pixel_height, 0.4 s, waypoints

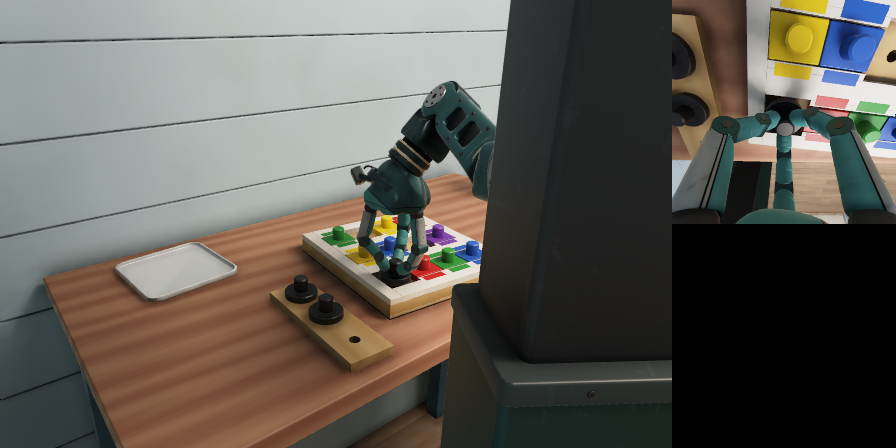R 90 351 713, 0 100 0, 99 0 14, 15, tips 0 -14 151, 14 8 151, -15 9 151. Base. Camera 411, 0 37 93, 100 0 0

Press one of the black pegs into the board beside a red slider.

R393269047500500500511t500528481i463480468m536480470 B500500500
